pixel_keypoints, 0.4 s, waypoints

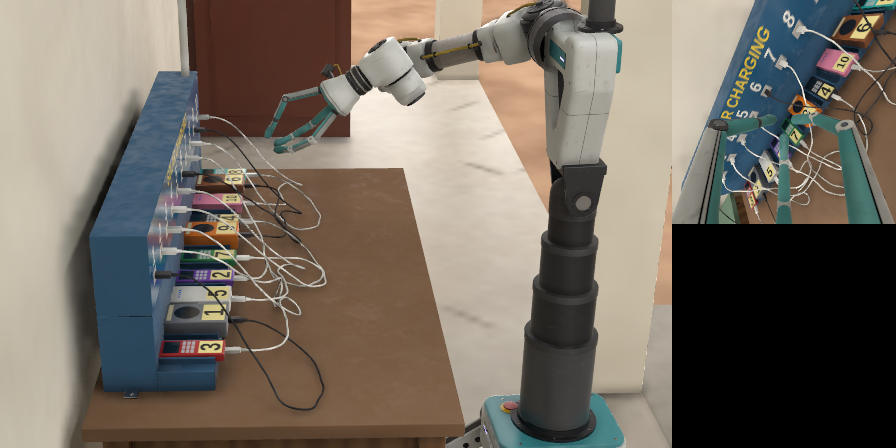R -126 -173 2326, -80 56 23, 60 72 34, 27, tips 0 -20 200, 17 10 199, -17 10 199. Base. Camera 1052, 0 -91 -40

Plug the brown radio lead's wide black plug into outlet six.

done
